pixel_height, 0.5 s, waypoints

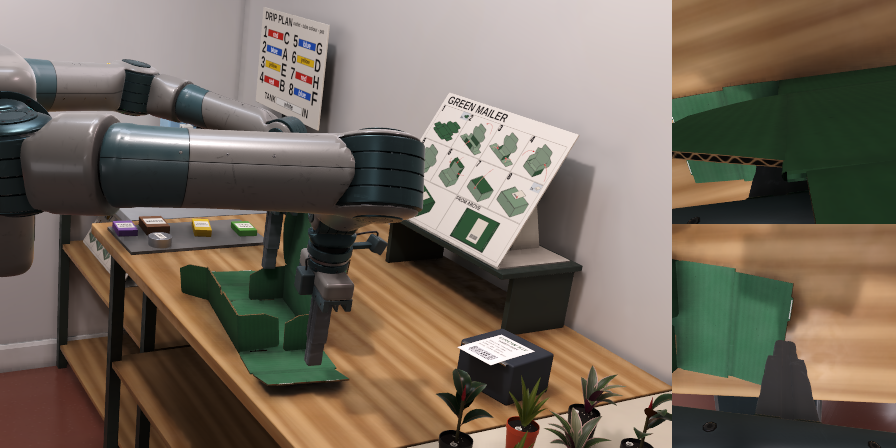R 35 652 1381, -3 99 11, 34 11 -93, 0. L -66 637 1765, -3 100 -1, 36 0 -93, 0. Base. Camera 721, 3 29 96, 99 -11 0

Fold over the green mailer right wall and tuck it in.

R309389016503500501500 L266271062499500503501 B500500500
